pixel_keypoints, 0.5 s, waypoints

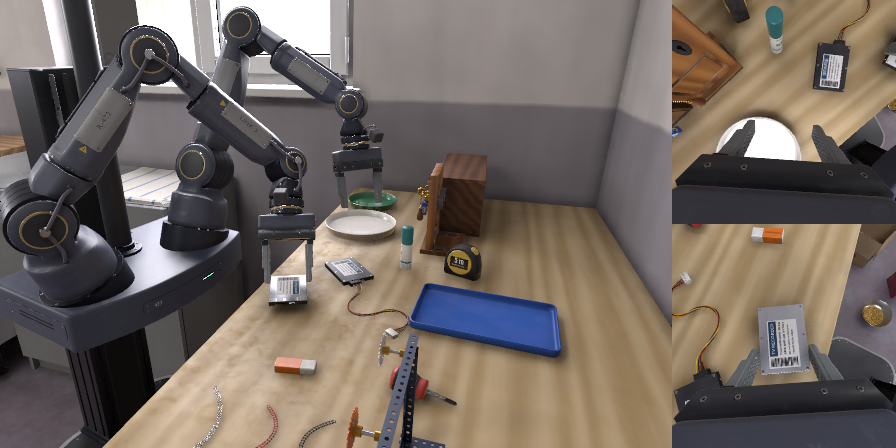R -94 103 894, 4 99 -15, -100 3 -7, 69. L 62 -56 1088, 11 99 13, -90 15 -40, 81. Camera 451, 0 -93 -36

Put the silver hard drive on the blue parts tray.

R476452451504542469464549449 L519388501506468500543459500
